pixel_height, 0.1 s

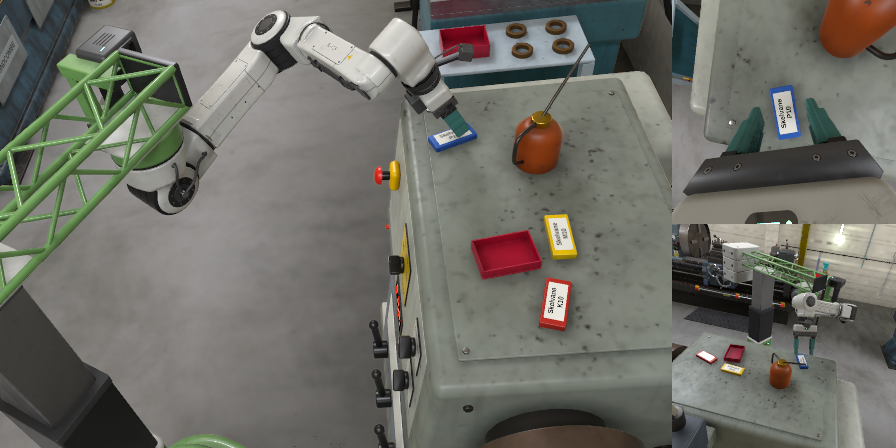R 126 883 1011, 43 89 16, 34 0 -94, 60. Camera 943, -9 75 65, 99 11 0

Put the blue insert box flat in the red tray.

R453118056500499499500
